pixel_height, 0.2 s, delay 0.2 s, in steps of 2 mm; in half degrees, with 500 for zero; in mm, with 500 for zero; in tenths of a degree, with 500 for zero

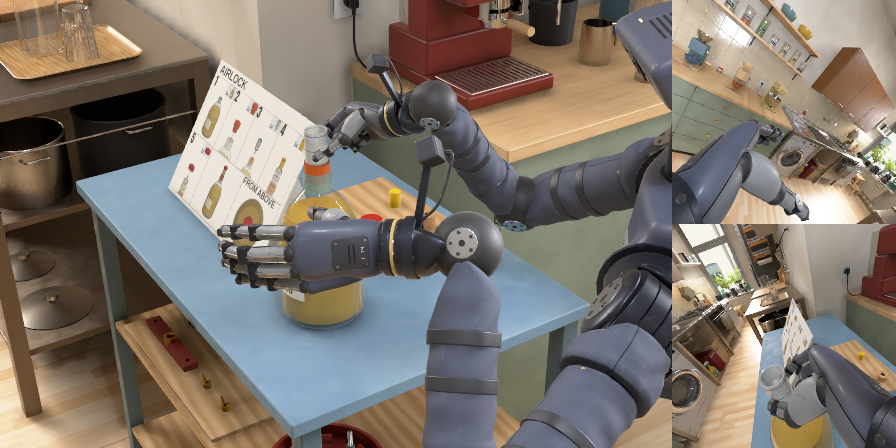R -49 710 1530, -79 60 -10, -13 0 99, 20, tips 18 21 124, 16 68 125, 6 45 63, -10 43 56, -22 42 50. L -85 554 997, -61 22 76, 79 11 61, 96, tips 15 12 123, 21 -106 124, 4 -106 125, -13 -107 122, -28 -104 102. Base. Camera 1799, -1 49 87, 100 3 0

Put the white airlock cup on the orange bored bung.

R321147545500500500510t499491499i500510500m500499503r500499502l500499501 L273225623 B500500500
